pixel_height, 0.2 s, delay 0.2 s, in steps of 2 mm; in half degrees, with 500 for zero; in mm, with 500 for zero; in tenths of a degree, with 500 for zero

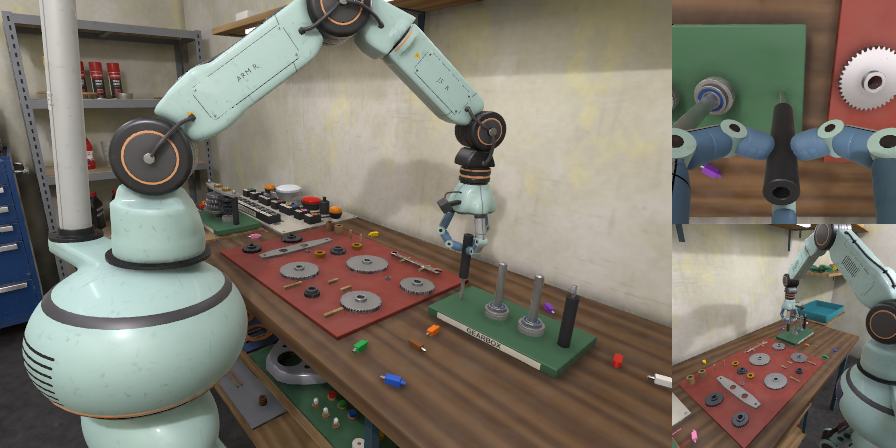R 278 312 800, 0 100 0, -13 0 99, 15, tips 0 -16 132, 13 7 132, -13 8 132. Base. Camera 1246, 0 30 95, 100 -1 0

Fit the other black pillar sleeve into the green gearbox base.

R464272442500500500486t500509494i487493490m513493490 B500500500
